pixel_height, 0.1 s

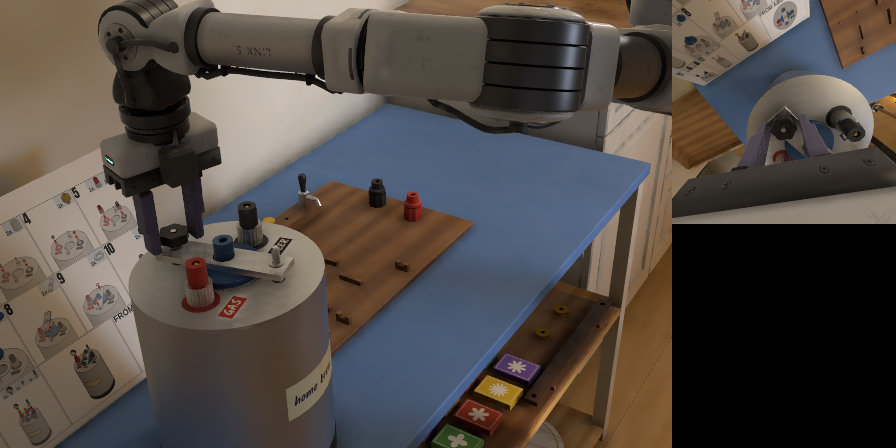R -198 479 809, -1 100 0, 78 1 62, 41. Base. Camera 776, -2 51 86, 100 5 0

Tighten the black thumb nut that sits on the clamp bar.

R173232297500501500460 B500500500
